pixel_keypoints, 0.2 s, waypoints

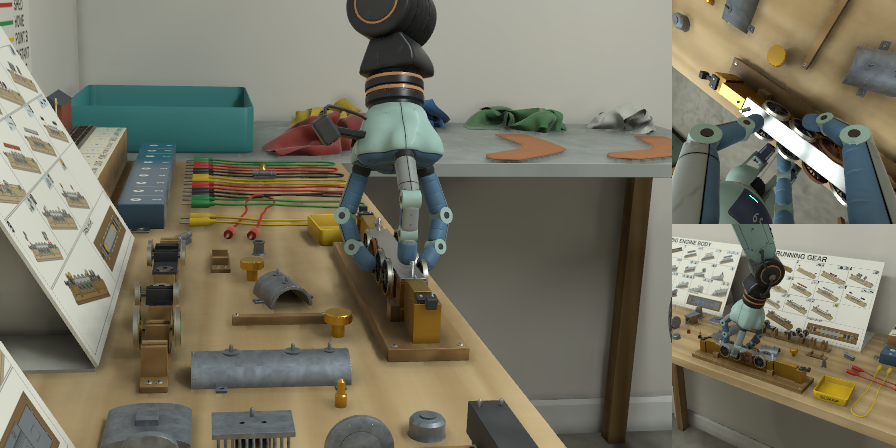R 63 30 945, 2 99 -15, -13 16 98, 51, tips 0 -34 146, 28 16 147, -29 16 147. Base. Camera 304, 3 -97 -23

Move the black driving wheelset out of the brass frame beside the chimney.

R558368500569537503557550497t500500500i495498500m504498500
